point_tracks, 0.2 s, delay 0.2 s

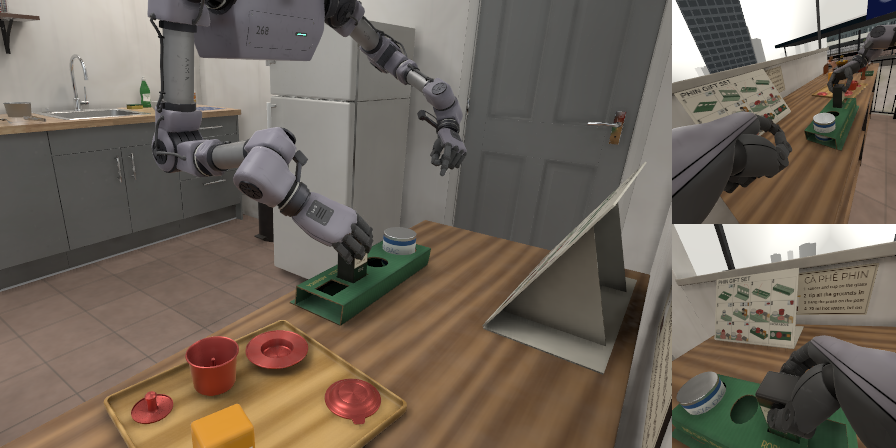R 34 31 842, 37 53 76, 81 22 -55, 35, tips 14 20 124, 23 70 125, 5 70 125, -13 70 122, -32 65 110. L 273 -141 1206, -39 92 6, -27 -18 95, 0, tips 33 -78 95, 26 -111 121, 5 -40 64, -11 -38 59, -27 -36 55. Base. Camera 435, 3 -94 -34
0: (328.9, 204.1, 0.750)
1: (341.1, 235.5, 0.857)
2: (364.7, 242.4, 0.827)
3: (0.014, 0.020, 0.124)
4: (0.023, 0.070, 0.125)
5: (0.005, 0.070, 0.125)
6: (-0.013, 0.070, 0.122)
7: (-0.032, 0.065, 0.110)
10: (451.4, 131.6, 1.199)
11: (431.9, 171.7, 1.216)
12: (435.4, 172.2, 1.197)
13: (0.033, -0.078, 0.095)
14: (0.026, -0.111, 0.121)
15: (0.005, -0.040, 0.064)
16: (-0.011, -0.038, 0.059)
17: (-0.027, -0.036, 0.055)
base: (0.000, 0.000, 0.000)

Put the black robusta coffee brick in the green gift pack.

0: (328.8, 210.3, 0.753)
1: (343.6, 241.4, 0.856)
2: (360.8, 246.8, 0.835)
3: (0.016, 0.041, 0.119)
4: (0.023, 0.060, 0.123)
5: (0.005, 0.063, 0.123)
6: (-0.013, 0.067, 0.121)
10: (451.4, 131.7, 1.199)
11: (431.9, 171.8, 1.215)
12: (435.4, 172.3, 1.196)
16: (-0.011, -0.038, 0.058)
17: (-0.027, -0.037, 0.055)
